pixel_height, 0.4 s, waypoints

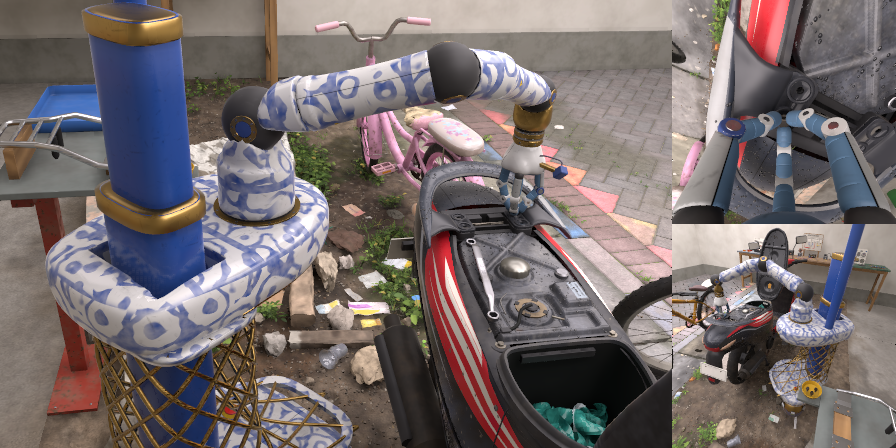R 403 653 1264, -1 100 0, -99 -1 -13, 8, tips 0 -12 146, 11 5 145, -10 6 145. Base. Camera 705, 1 49 87, 100 -3 0

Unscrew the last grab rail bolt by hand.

R514205054500501500501t500499500i501500500m499501500 B500500500
